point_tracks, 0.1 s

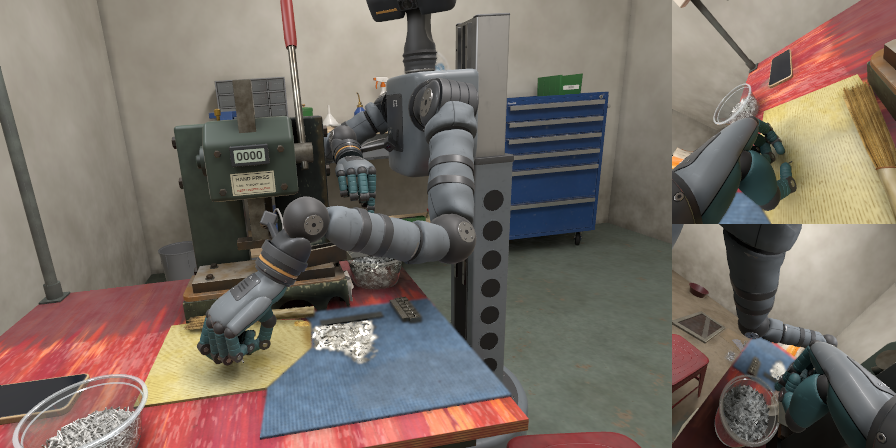R 65 -20 823, 12 98 -15, 11 -17 -98, 0, tips 21 44 80, 18 45 124, 6 43 74, -10 40 66, -22 38 60. L -135 193 595, 2 95 32, 88 -17 44, 5, tips 18 -33 106, 18 -62 108, 7 -43 74, -10 -40 66, -21 -39 59. Camera 344, -7 -96 -27
0: (360.2, 154.2, 0.842)
1: (367.3, 213.7, 0.833)
2: (369.2, 211.8, 0.813)
3: (0.021, 0.044, 0.080)
4: (0.018, 0.045, 0.124)
5: (0.006, 0.043, 0.074)
6: (-0.010, 0.040, 0.066)
7: (-0.022, 0.038, 0.060)
10: (231.1, 282.7, 0.556)
11: (248.1, 356.4, 0.600)
12: (231.0, 361.8, 0.590)
13: (0.018, -0.033, 0.106)
14: (0.018, -0.062, 0.108)
15: (0.007, -0.043, 0.074)
16: (-0.010, -0.040, 0.066)
17: (-0.021, -0.039, 0.059)

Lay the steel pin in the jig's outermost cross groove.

4: (0.017, 0.047, 0.124)
7: (-0.023, 0.039, 0.061)
10: (232.0, 286.5, 0.559)
11: (248.8, 359.6, 0.603)
12: (231.8, 365.1, 0.592)
